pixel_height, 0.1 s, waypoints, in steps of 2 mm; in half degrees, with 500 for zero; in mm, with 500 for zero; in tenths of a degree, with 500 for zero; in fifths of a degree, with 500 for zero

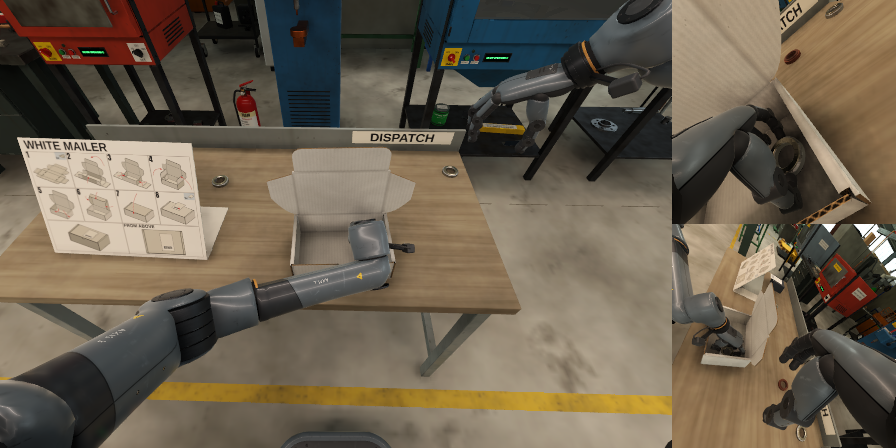R 300 316 472, 0 100 2, -87 -1 50, 66, tips 17 5 123, 27 88 125, 6 88 124, -16 88 121. L 79 654 454, 1 100 0, 2 0 -100, 31, tips 18 -14 111, 27 -77 110, 6 -45 63, -14 -43 56. Base. Head 0 50. Camera 1466, 0 77 64, 100 0 0

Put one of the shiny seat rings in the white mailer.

R497138575500500500501t500501500i500499500r500500500 L364251404500500500486t501497500i500503500m500500500r500500500 B500500500 E503500
